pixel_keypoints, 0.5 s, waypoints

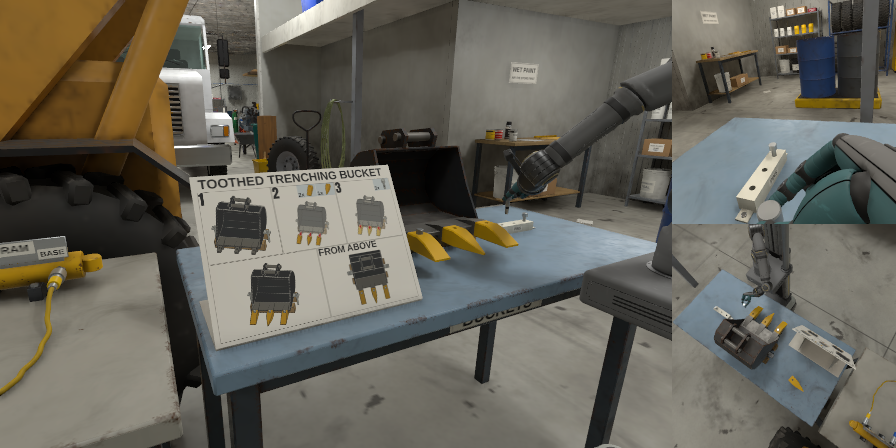R 479 -73 1080, -35 40 85, 90 -12 43, 6, tips 13 25 104, 14 50 106, 5 38 53. Base. Camera 378, 0 -96 -27

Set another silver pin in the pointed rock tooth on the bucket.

R673427447635463447640461446t502516495i502485494m500500500 B500500500
